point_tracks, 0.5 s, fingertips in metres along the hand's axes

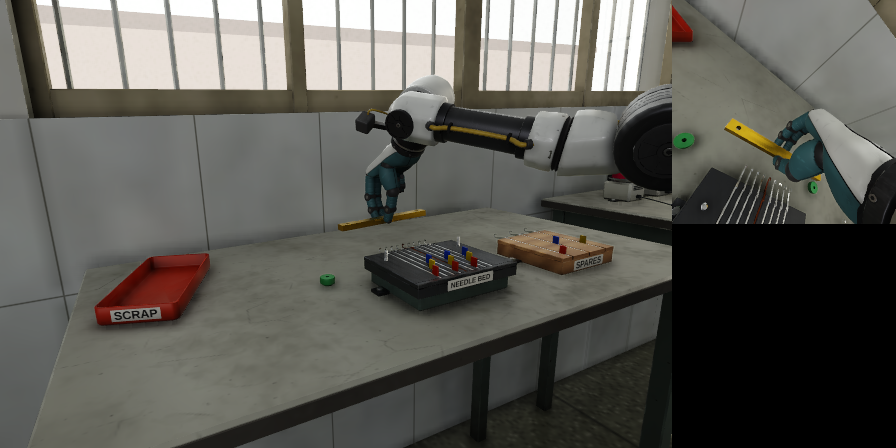R 90 -18 775, 4 97 23, -44 -19 88, 12, tips 15 33 124, 24 60 126, 6 61 125, -10 42 56, -22 42 51. Base. Camera 267, -4 -97 -23
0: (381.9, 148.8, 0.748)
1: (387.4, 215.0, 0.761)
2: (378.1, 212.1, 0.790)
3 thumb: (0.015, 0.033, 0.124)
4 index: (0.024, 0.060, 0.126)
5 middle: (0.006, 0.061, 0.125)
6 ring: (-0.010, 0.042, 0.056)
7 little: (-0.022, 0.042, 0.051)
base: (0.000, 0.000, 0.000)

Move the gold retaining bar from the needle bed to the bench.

0: (370.3, 186.3, 0.788)
1: (373.9, 247.7, 0.807)
2: (368.7, 245.2, 0.825)
3 thumb: (0.017, 0.054, 0.116)
4 index: (0.022, 0.047, 0.121)
5 middle: (0.006, 0.050, 0.120)
